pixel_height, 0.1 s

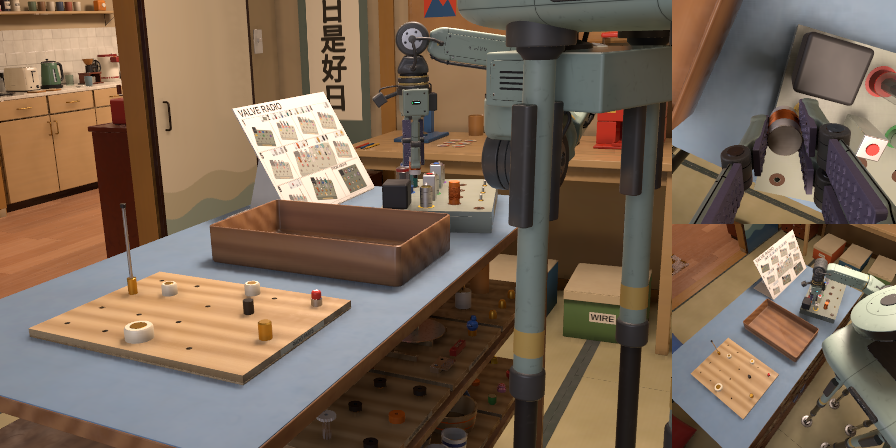R 154 276 1591, 0 100 0, -2 0 100, 22. Base. Camera 439, -1 25 97, 100 4 0

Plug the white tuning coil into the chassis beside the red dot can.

R430155160500500500478 B500500500
